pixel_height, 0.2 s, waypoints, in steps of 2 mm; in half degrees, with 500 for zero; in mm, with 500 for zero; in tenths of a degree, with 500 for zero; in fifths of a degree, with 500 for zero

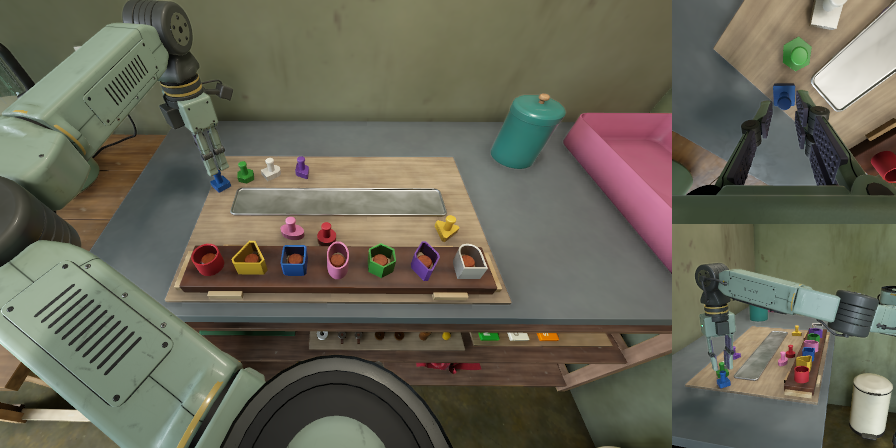R -266 394 512, 0 100 0, 70 0 -71, 28. Base. Head 0 50. Camera 1297, 0 76 65, 100 0 0

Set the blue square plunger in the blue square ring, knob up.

R212162448500500500500 B500500500
